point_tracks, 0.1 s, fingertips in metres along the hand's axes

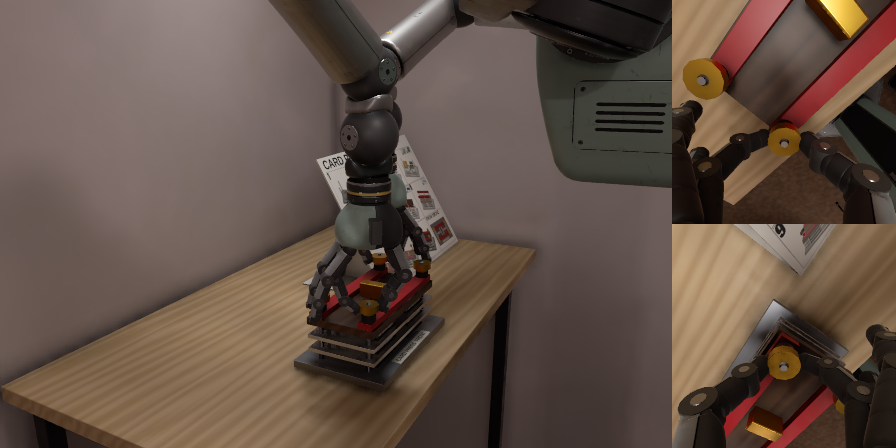R 76 53 1031, 2 96 26, 99 -6 14, 22, tips 0 -21 145, 23 78 145, 0 19 146, -23 78 145. L 45 110 826, 1 96 27, 99 -5 13, 22, tips 0 21 144, 23 -78 145, 0 -19 146, -23 -77 145. Base. Camera 1250, -2 -96 -27
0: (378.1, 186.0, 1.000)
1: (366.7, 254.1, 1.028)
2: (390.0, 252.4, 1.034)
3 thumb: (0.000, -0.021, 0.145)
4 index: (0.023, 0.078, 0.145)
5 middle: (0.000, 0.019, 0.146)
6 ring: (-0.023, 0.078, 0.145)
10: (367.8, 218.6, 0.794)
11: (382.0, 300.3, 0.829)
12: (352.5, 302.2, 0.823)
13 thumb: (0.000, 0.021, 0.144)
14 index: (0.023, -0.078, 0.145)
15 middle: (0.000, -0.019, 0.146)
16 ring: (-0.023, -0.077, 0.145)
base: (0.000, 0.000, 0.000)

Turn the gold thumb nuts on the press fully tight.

0: (378.6, 185.1, 1.000)
1: (367.0, 253.3, 1.028)
2: (390.6, 251.5, 1.035)
3 thumb: (0.000, -0.021, 0.144)
5 middle: (0.000, 0.020, 0.146)
10: (367.8, 218.3, 0.794)
11: (382.3, 300.0, 0.829)
12: (352.4, 301.9, 0.823)
13 thumb: (0.000, 0.022, 0.144)
14 index: (0.023, -0.079, 0.145)
15 middle: (0.000, -0.020, 0.146)
